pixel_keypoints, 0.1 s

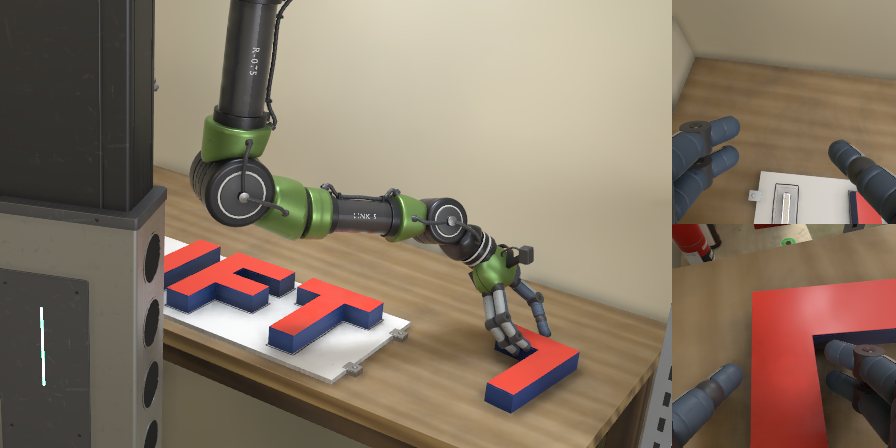R 305 175 1655, 46 88 -13, -66 24 -72, 58, tips 0 -38 146, 12 37 147, -12 37 147. L -361 -258 1882, 32 46 83, 85 25 -46, 62, tips 0 40 146, 12 -39 147, -12 -39 147. Base. Camera 796, 7 -92 -38

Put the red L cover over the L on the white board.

R654572502702662500680683504t500505500i500495500m500495500 L265223500317290499280278501t500500500i500499500m500500500 B500500500
